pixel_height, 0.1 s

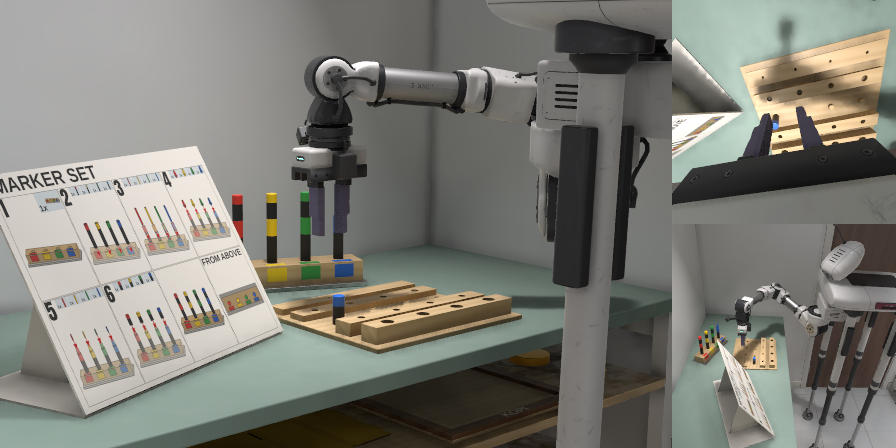R -8 287 1660, 0 100 -1, 76 0 65, 34. Base. Camera 429, 0 17 99, 100 -1 0

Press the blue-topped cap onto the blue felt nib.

R334247117 B500500500
